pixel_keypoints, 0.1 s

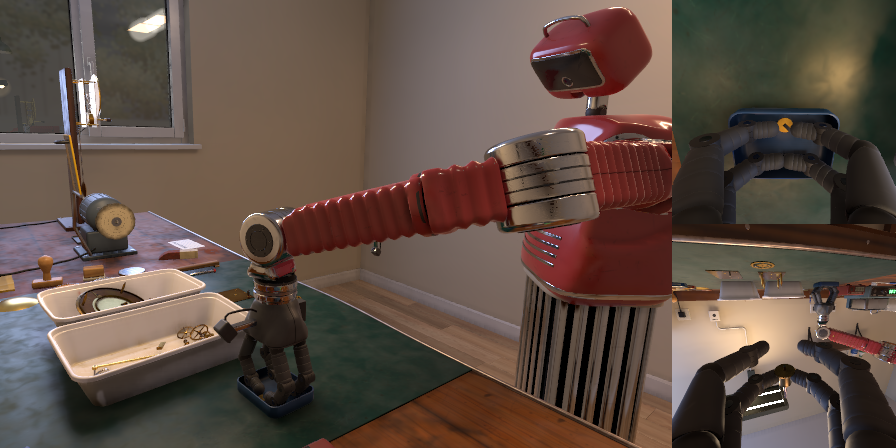R 36 16 1113, -60 14 -79, 80 14 -58, 31, tips 18 -23 147, 18 23 146, -18 14 144, -18 -12 144. L -87 247 655, -3 98 20, -66 -17 73, 10, tips 18 14 131, 18 -13 131, -18 -6 130, -18 6 130. Camera 375, 2 -98 -20

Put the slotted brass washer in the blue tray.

R539498500506506498521510502t500500500i500500500m500488494r500512495 L439638499435749494443758506t500498498i500503498m500502499r500498499
